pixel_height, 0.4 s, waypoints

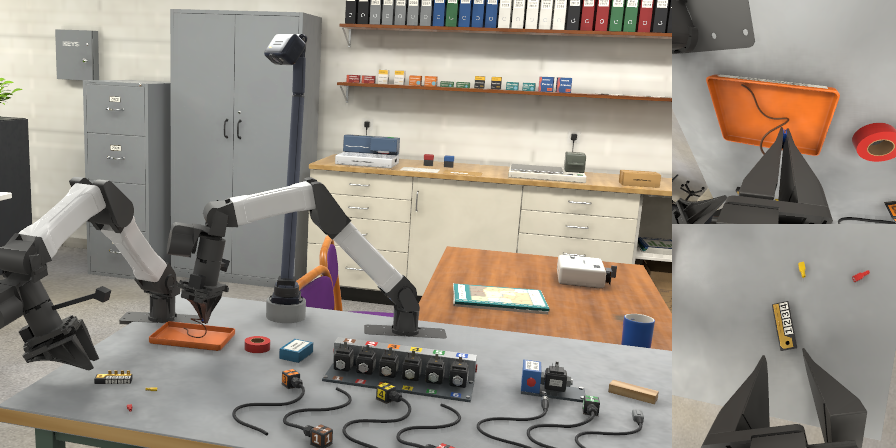R -458 585 1398, 43 90 3, 10 -2 -99, 46. L -275 578 1649, -17 98 -10, 94 13 -31, 4. Camera 628, 1 20 98, 100 -4 0

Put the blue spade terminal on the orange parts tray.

R083341075494500501499 L208331019505492493496
